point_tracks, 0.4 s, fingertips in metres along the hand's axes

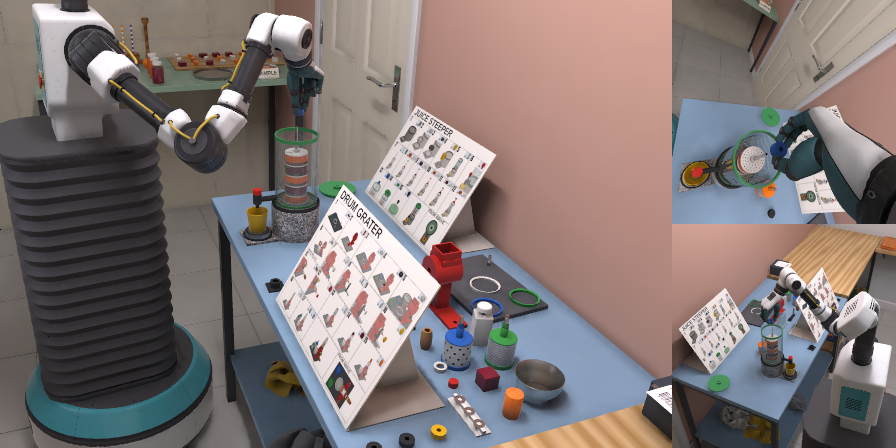R -90 -285 1622, -4 89 45, 24 -43 87, 18, tips 16 29 124, 23 63 125, 6 62 125, -10 43 55, -22 42 51. Base. Camera 822, 4 -89 -45
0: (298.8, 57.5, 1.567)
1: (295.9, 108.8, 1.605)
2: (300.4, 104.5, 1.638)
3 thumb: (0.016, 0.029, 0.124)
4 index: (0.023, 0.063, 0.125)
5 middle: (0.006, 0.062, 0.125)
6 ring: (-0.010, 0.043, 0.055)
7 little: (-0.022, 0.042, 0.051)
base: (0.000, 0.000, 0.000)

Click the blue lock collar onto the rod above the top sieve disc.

0: (296.7, 68.2, 1.577)
1: (294.7, 118.1, 1.621)
2: (297.5, 115.3, 1.642)
3 thumb: (0.015, 0.043, 0.120)
4 index: (0.022, 0.057, 0.123)
5 middle: (0.006, 0.055, 0.122)
6 ring: (-0.011, 0.042, 0.056)
